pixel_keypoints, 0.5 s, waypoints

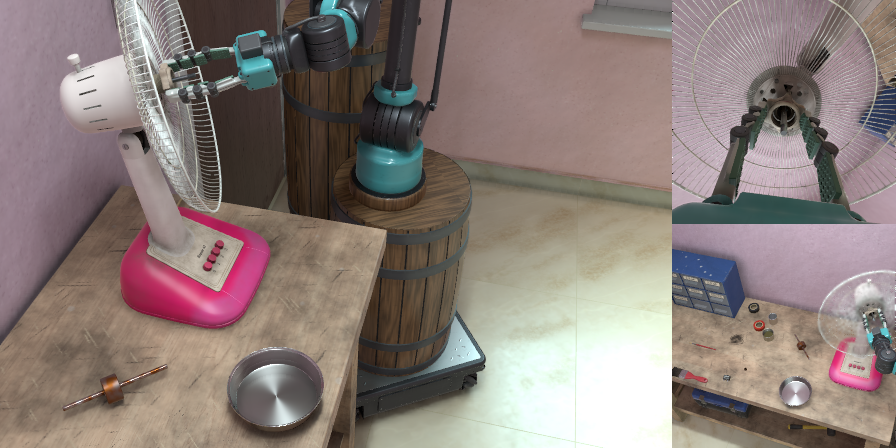R -264 -239 1232, -97 23 1, 20 87 -45, 49. Camera 1937, 1 -75 -66

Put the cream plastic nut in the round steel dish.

R411257499336259472347307526
